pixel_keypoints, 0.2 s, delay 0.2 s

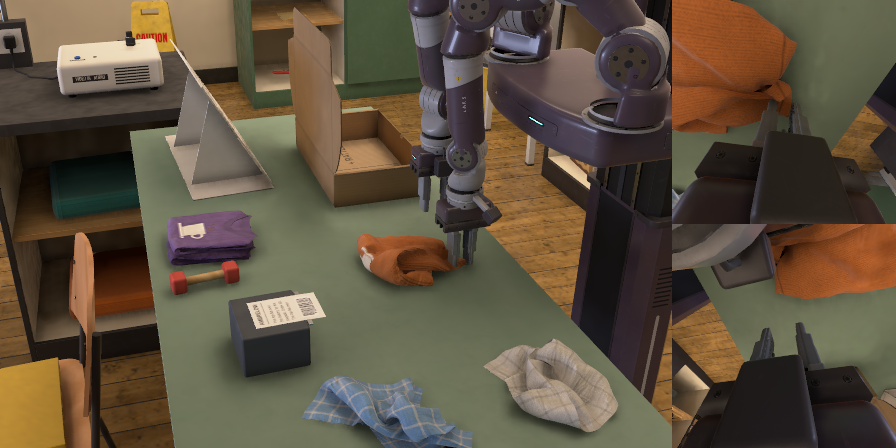R 201 -43 1665, 1 88 47, -97 13 -23, 34. L 243 65 1590, 2 89 46, 96 -15 24, 20. Base. Camera 815, -1 -89 -47

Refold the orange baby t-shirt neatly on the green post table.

R600386500 L625467500629548499614552500
